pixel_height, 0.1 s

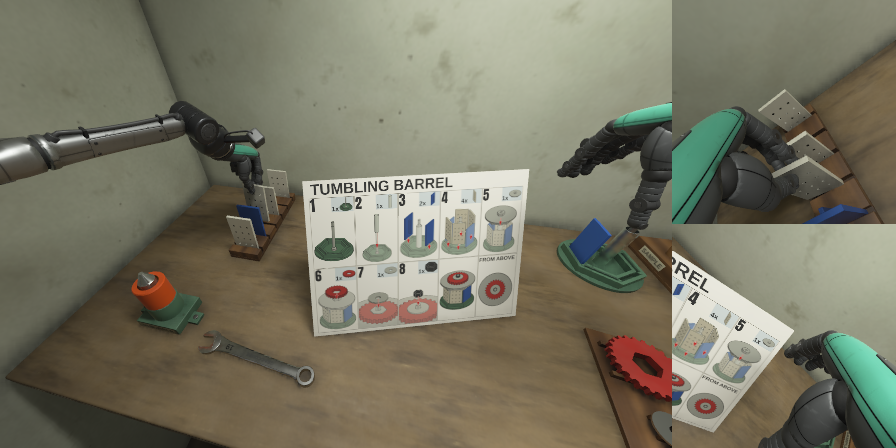R 355 189 285, 0 100 0, 0 0 100, 96, tips 15 -12 123, 21 106 124, 4 106 125, -13 107 122, -28 104 102. L -210 349 545, 0 100 0, -20 0 -98, 1, tips 15 -38 124, 24 -53 126, 7 -55 125, -10 -40 62, -21 -40 56. Base. Head 0 36. Camera 495, 0 66 75, 100 0 0

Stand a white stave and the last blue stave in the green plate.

R599190306t500500500i500500500r500500500l500500500 L247167201500500500499t502484494i498509497m499505498r500500497l500500498 B500500500
